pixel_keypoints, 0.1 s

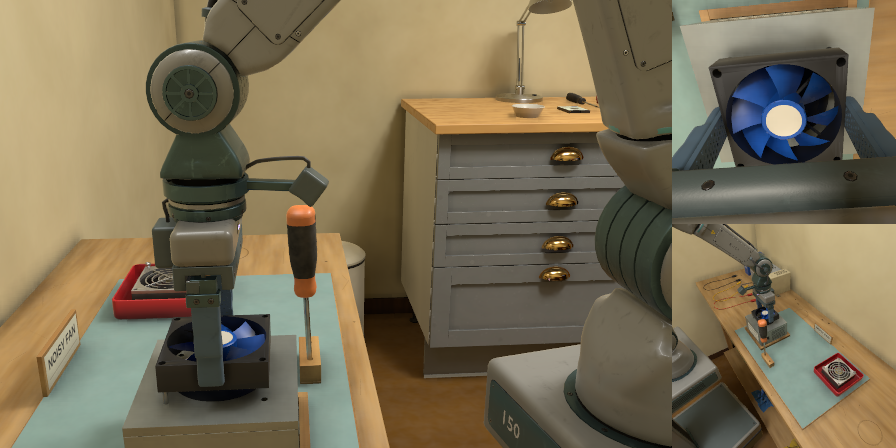R -106 105 585, 1 95 30, 7 30 -95, 91. Camera 408, 0 -95 -30

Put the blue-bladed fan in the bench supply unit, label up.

R372492503386645495375727512
